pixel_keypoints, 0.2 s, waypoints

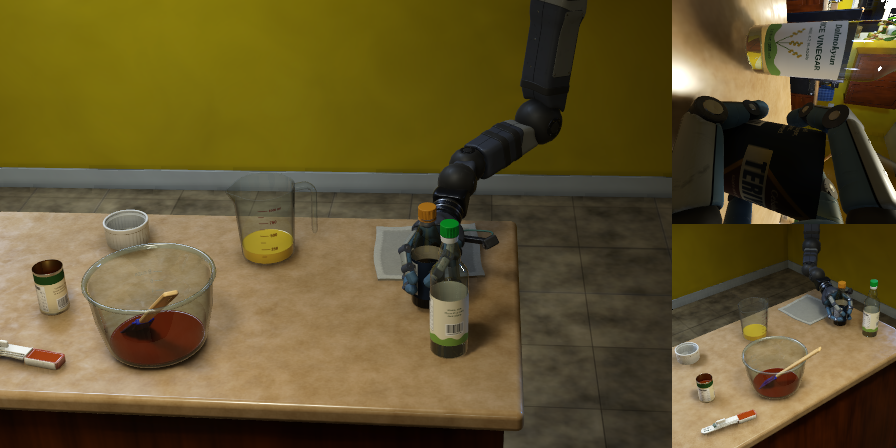R 147 103 1918, -31 72 -62, -77 -57 -28, 33, tips 0 -33 145, 17 -2 143, -2 17 142, -23 2 143. Camera 1998, -4 -88 -48

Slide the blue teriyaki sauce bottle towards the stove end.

R619515499614602497598584499t499517494i493504498m505494498r520487490
